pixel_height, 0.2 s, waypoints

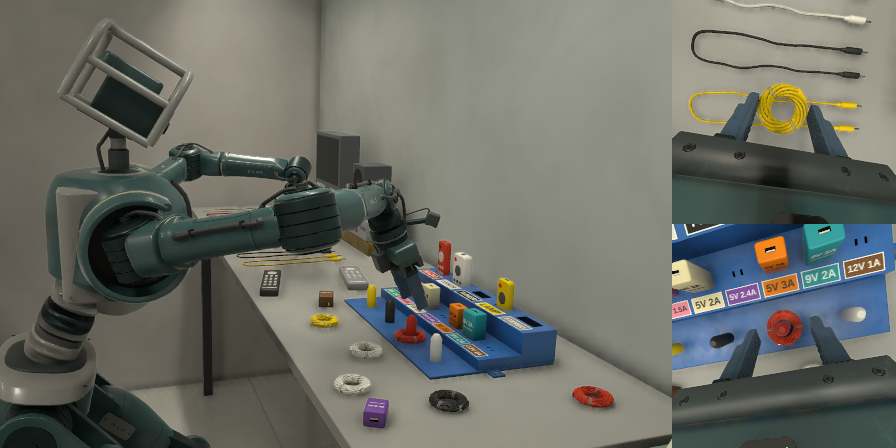R 154 375 1210, 37 92 13, 32 0 -95, 60. L -113 383 1824, -9 88 47, 98 0 19, 58. Base. Camera 463, 0 19 98, 100 -2 0

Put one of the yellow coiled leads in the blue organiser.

R419306086497500510500 L300233085499510500490 B500500500
